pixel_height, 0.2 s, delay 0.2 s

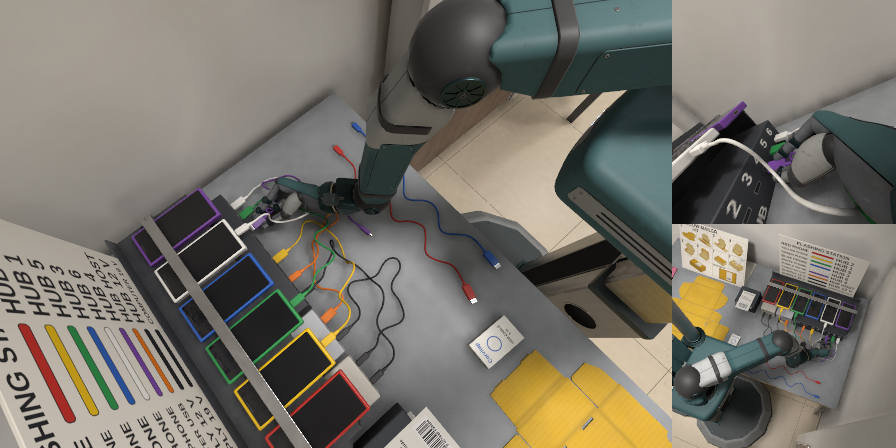R -190 681 238, -78 27 -57, -57 10 82, 3, tips 7 32 125, 18 55 127, 6 45 63. Base. Camera 719, -5 95 31, 100 5 0

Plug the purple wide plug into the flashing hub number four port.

R258217039502499498497t509518495i501483494m500500501 B500500500
